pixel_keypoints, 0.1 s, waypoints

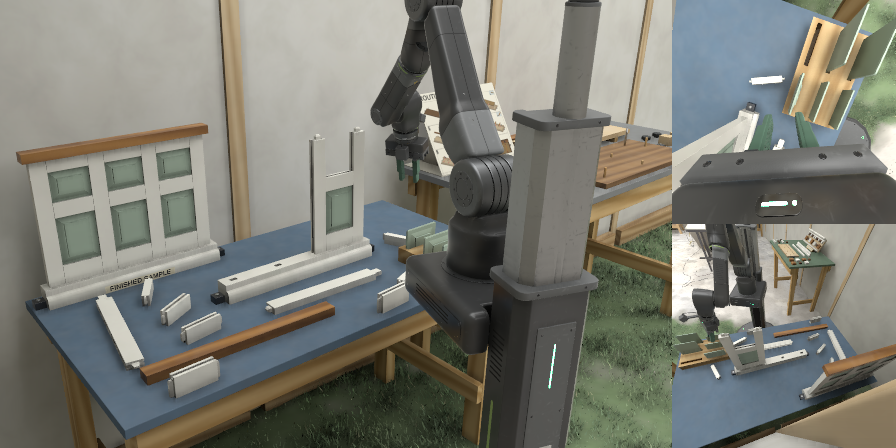R 206 -134 1878, 12 82 56, 88 17 -44, 32. Base. Camera 821, 0 -93 -37

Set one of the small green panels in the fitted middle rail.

R580415529577467526590474519 B500500500
